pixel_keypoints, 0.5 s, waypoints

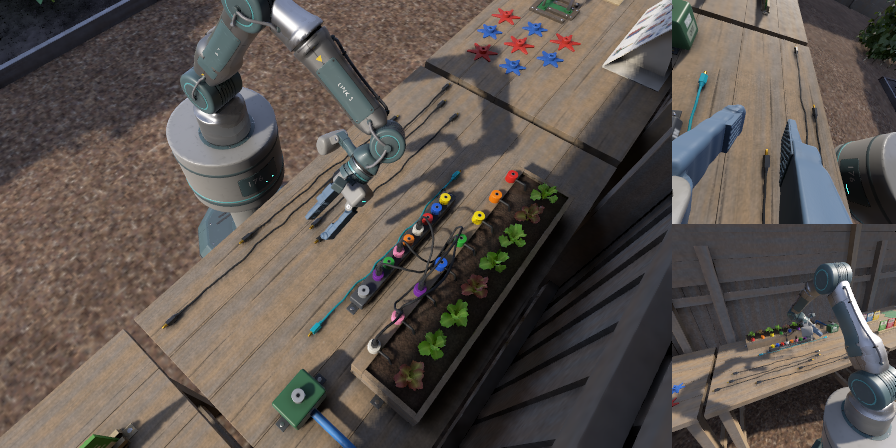R -52 -17 988, -64 63 44, -54 -78 32, 48. Base. Camera 987, -1 -51 -86

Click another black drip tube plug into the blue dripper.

R512440615489506573471479569
